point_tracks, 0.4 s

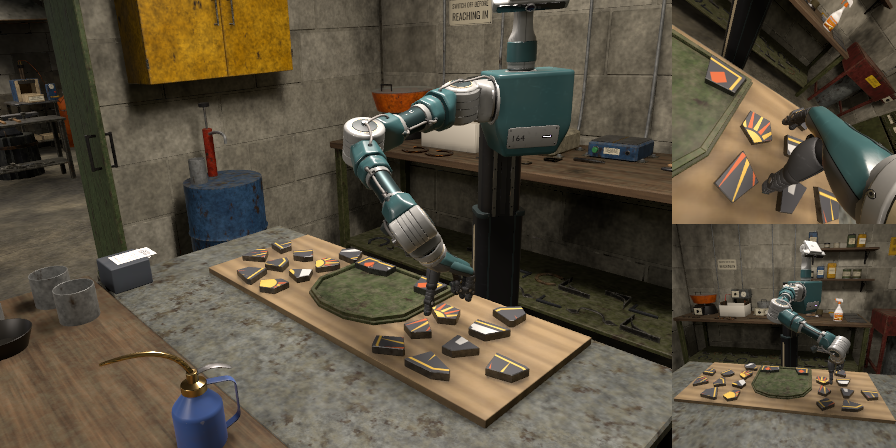R 237 166 1177, 6 94 32, 83 -23 51, 95, tips 15 -8 124, 24 102 126, 7 102 126, -10 40 66, -21 39 60. Base. Camera 636, -6 -95 -32
0: (446.3, 248.7, 1.138)
1: (426.0, 309.2, 1.147)
2: (465.2, 293.1, 1.206)
3: (0.015, -0.008, 0.124)
4: (0.024, 0.102, 0.126)
5: (0.007, 0.102, 0.126)
6: (-0.010, 0.040, 0.066)
7: (-0.021, 0.039, 0.060)
base: (0.000, 0.000, 0.000)

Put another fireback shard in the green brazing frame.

0: (456.6, 271.0, 1.066)
1: (433.4, 334.4, 1.078)
2: (477.5, 318.0, 1.130)
3: (0.015, -0.008, 0.125)
4: (0.024, 0.102, 0.125)
7: (-0.021, 0.040, 0.059)
